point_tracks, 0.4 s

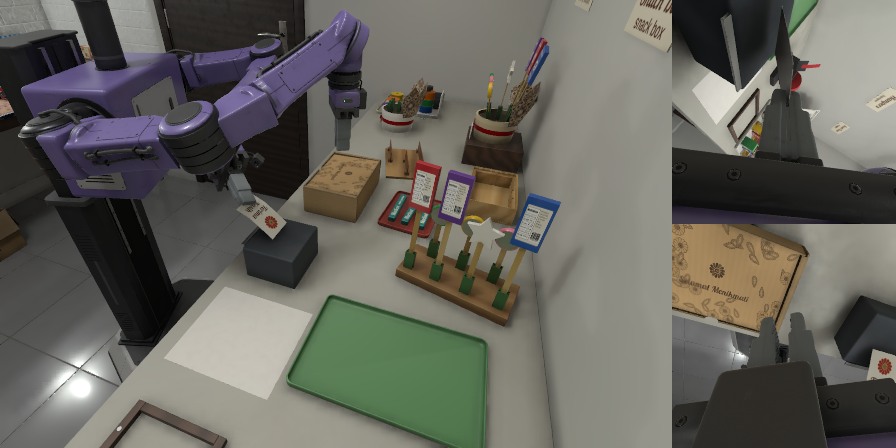R 14 -181 791, -2 80 59, 16 59 -79, 14. L -178 -46 704, 49 76 -43, 41 -63 -66, 0. Base. Camera 523, 2 -80 -60
0: (342.8, 86.3, 0.719)
1: (339.8, 138.8, 0.804)
2: (342.4, 144.9, 0.777)
10: (224.3, 158.8, 0.756)
11: (246.8, 196.5, 0.698)
12: (244.3, 203.4, 0.711)
base: (0.000, 0.000, 0.000)

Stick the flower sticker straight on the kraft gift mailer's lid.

0: (342.9, 86.3, 0.720)
1: (339.9, 138.8, 0.804)
2: (342.5, 145.0, 0.777)
10: (253.2, 135.7, 0.804)
11: (276.5, 169.0, 0.745)
12: (273.5, 176.3, 0.759)
